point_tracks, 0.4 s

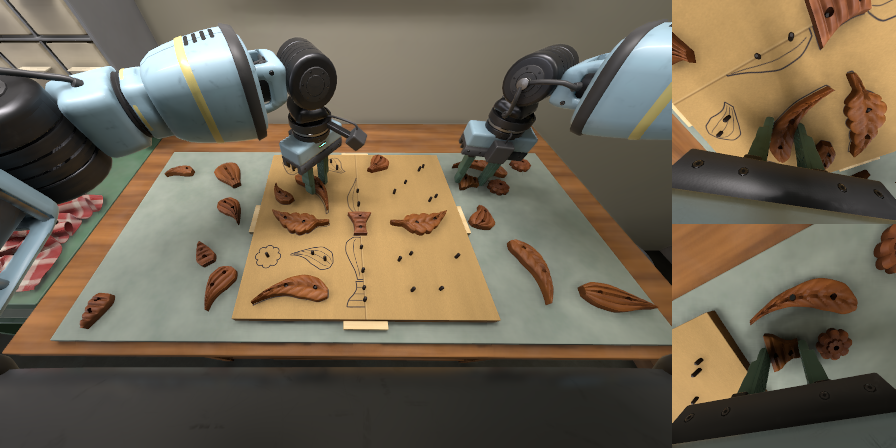R 307 -105 511, -1 57 82, 98 15 -10, 39. L -42 -88 482, 0 57 82, -64 63 -44, 29. Base. Head 0 55. Camera 386, 0 -57 -82
0: (501.8, 128.5, 0.413)
1: (455.9, 175.1, 0.514)
2: (483.1, 178.6, 0.508)
10: (310.5, 131.3, 0.384)
11: (307.8, 188.4, 0.472)
12: (323.2, 175.8, 0.493)
base: (0.000, 0.000, 0.000)
head: (0.000, 0.961)

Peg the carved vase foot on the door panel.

0: (501.2, 128.8, 0.414)
1: (457.7, 175.6, 0.515)
2: (480.5, 178.5, 0.510)
10: (309.5, 131.6, 0.387)
11: (304.5, 190.6, 0.470)
12: (324.6, 174.3, 0.499)
